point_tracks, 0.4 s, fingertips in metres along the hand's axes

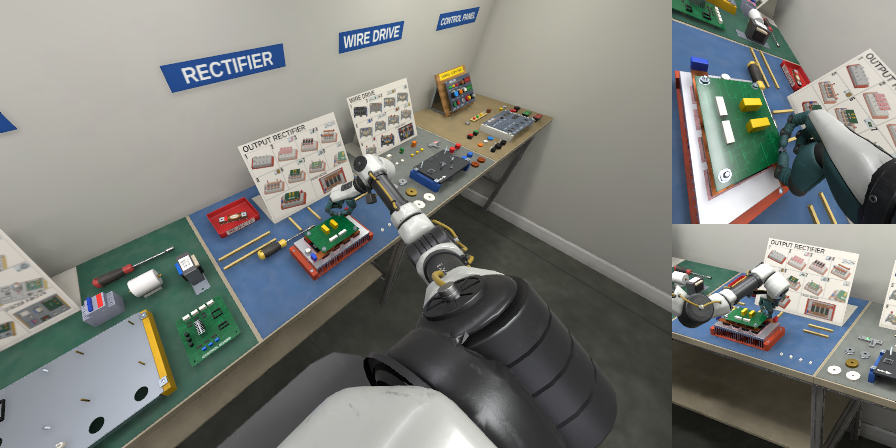R 10 -33 859, -8 66 75, -99 -14 2, 0, tips 17 35 106, 24 56 108, 6 44 68, -10 40 60, -21 39 55. Base. Head -40 48. Camera 698, 0 -67 -74
0: (341.2, 187.4, 0.769)
1: (340.7, 213.9, 0.859)
2: (335.0, 213.1, 0.859)
3 thumb: (0.017, 0.035, 0.106)
4 index: (0.024, 0.056, 0.108)
5 middle: (0.006, 0.044, 0.068)
6 ring: (-0.010, 0.040, 0.060)
7 little: (-0.021, 0.039, 0.055)
base: (0.000, 0.000, 0.000)
head: (-0.696, 0.835)

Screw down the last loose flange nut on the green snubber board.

0: (341.0, 188.9, 0.765)
1: (340.5, 215.3, 0.855)
2: (336.4, 212.3, 0.863)
3 thumb: (0.020, 0.047, 0.100)
4 index: (0.021, 0.045, 0.101)
5 middle: (0.006, 0.044, 0.065)
6 ring: (-0.010, 0.041, 0.058)
7 little: (-0.021, 0.040, 0.052)
